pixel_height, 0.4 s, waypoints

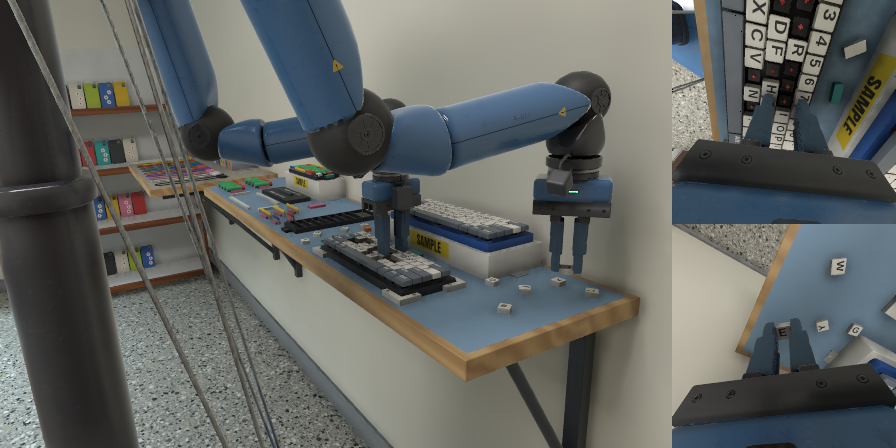R 315 253 664, 0 100 0, -91 0 41, 17. L 88 277 855, 0 100 0, 89 0 45, 27. Base. Camera 319, -1 26 97, 100 6 0

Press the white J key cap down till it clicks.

R536260065500470500496 L386233060499498500501 B500500500
